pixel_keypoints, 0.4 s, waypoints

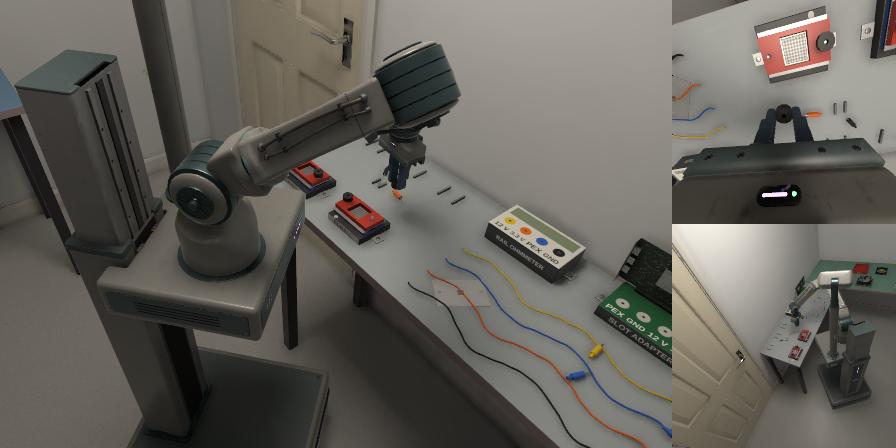R 142 -102 1170, -3 74 67, -51 -59 63, 23. Base. Camera 1617, 4 -75 -66

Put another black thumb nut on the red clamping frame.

R545386465548455478532451458 B500500500
